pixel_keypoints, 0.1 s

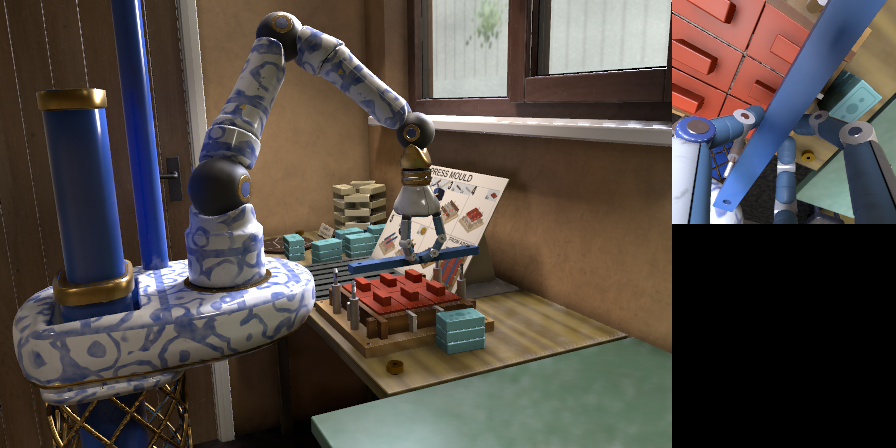R 166 67 1177, 5 98 21, 37 18 -91, 23, tips 0 -28 147, 12 10 143, -12 10 143. Base. Camera 468, -4 -98 -21

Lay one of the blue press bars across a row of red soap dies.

R573464508571547502577552514t500523490i500484496m500484495 B500500500
